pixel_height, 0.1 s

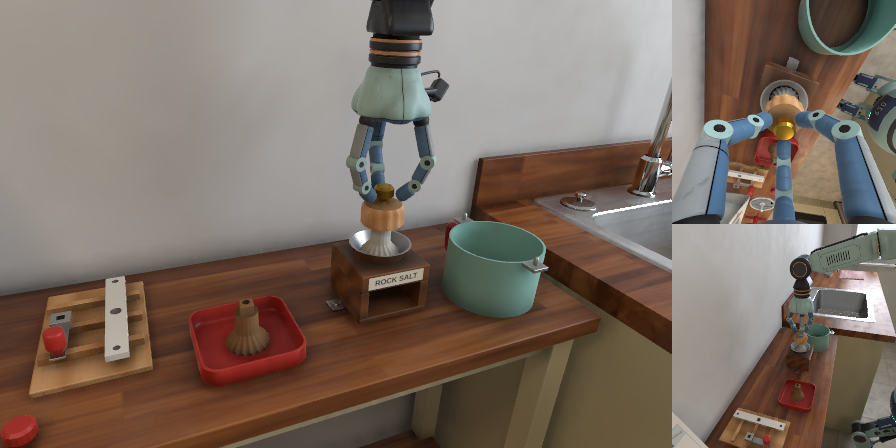R 68 212 575, -1 100 -1, 20 -1 -98, 32, tips 0 -24 146, 21 11 147, -21 11 147. Base. Camera 381, 1 42 91, 100 -3 0

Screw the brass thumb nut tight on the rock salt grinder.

R383186168500500500490t500504500i495498500m505498500 B500500500
